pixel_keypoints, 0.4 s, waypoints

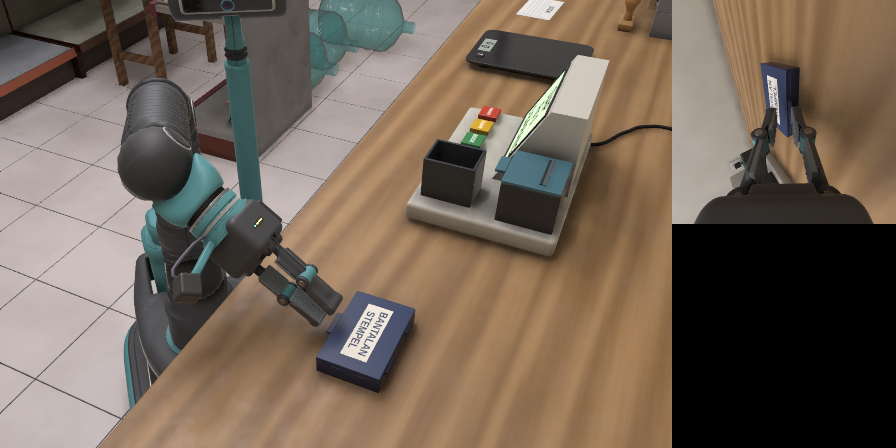R -18 88 728, 75 66 8, -51 50 70, 19. Camera 1464, -1 -78 -62

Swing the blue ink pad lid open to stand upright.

R411532507502627508484648507
